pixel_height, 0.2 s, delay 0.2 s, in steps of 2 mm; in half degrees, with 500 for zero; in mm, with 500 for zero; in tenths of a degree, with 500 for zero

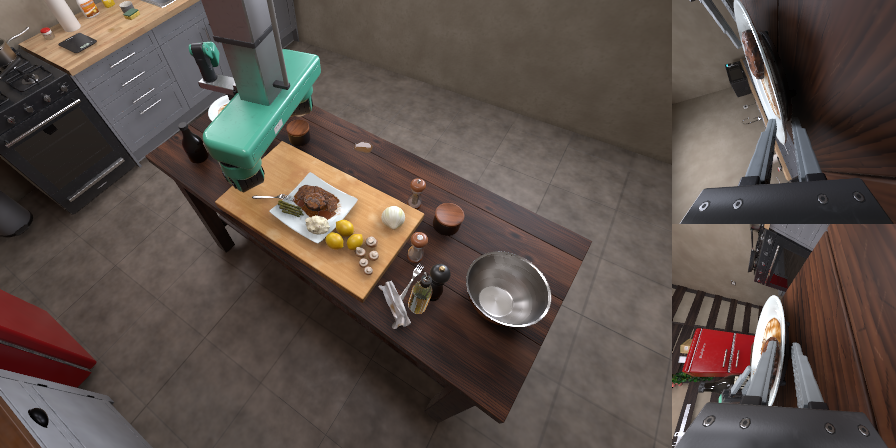R -516 1182 1606, -94 32 -12, 29 93 23, 22. L -652 1181 1415, -14 33 93, -12 93 -34, 22. Base. Camera 2119, -5 83 55, 100 6 0

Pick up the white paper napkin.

R257096473 L220125474 B500500500
